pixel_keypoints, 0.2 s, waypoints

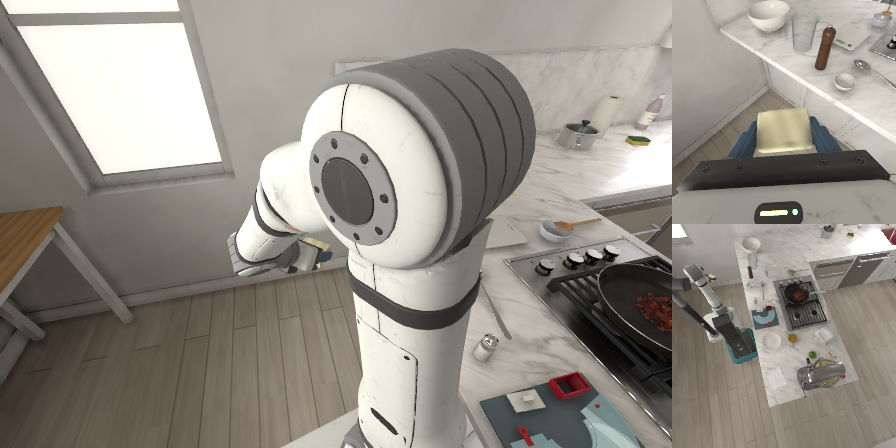R -53 62 681, 38 7 92, 87 31 -38, 68. Base. Head -24 40. Camera 735, 0 -77 -64

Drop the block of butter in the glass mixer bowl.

R450538500463529498492546502 B500500500 E370506
